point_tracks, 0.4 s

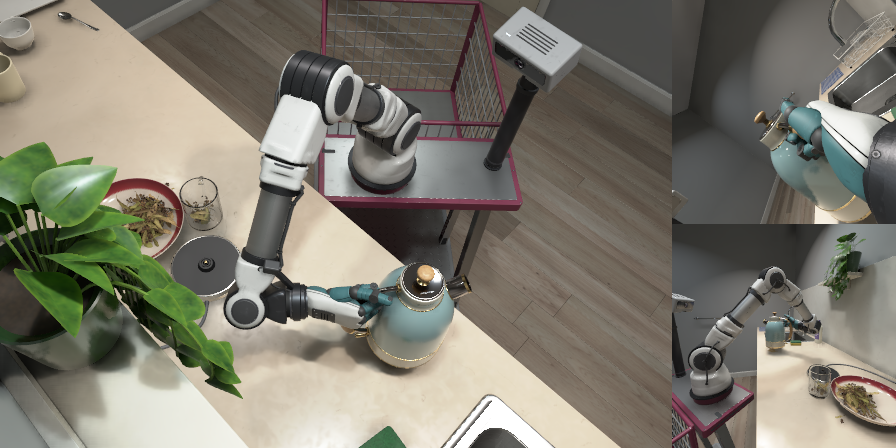R 81 95 978, 77 -50 40, 64 63 -45, 0, tips 54 100 78, 23 46 76, 6 35 57, -12 45 64. Camera 1099, 5 -54 -84
0: (327.8, 316.2, 0.930)
1: (377.5, 273.6, 0.982)
2: (385.3, 281.3, 0.973)
3: (0.054, 0.100, 0.078)
4: (0.023, 0.046, 0.076)
5: (0.006, 0.035, 0.057)
6: (-0.012, 0.045, 0.064)

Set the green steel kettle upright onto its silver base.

0: (307.7, 301.4, 0.939)
1: (362.9, 263.9, 0.985)
2: (369.6, 271.9, 0.975)
3: (0.055, 0.100, 0.078)
4: (0.022, 0.045, 0.072)
5: (0.005, 0.039, 0.055)
6: (-0.012, 0.046, 0.062)
